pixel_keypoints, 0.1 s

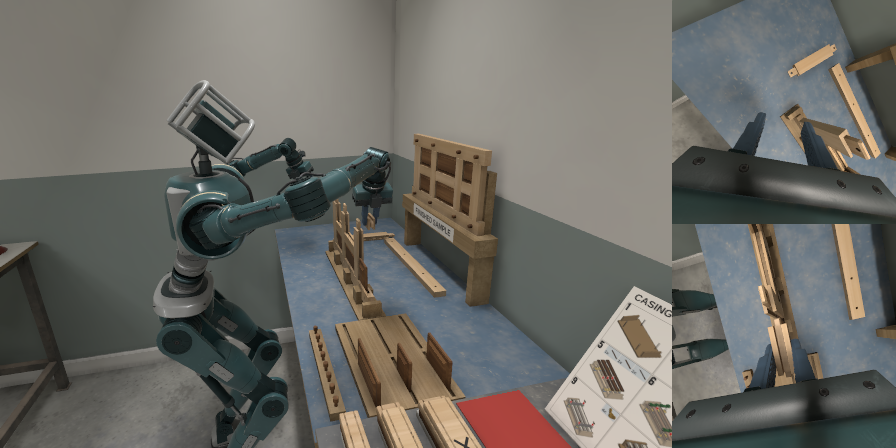R 104 -11 1182, -3 80 60, 98 -10 18, 21. L -116 -156 1676, 41 78 47, 79 -5 -61, 50. Base. Camera 692, -3 -94 -33

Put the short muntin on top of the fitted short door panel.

R535445510528494510535493507 L460411500479445500467447500
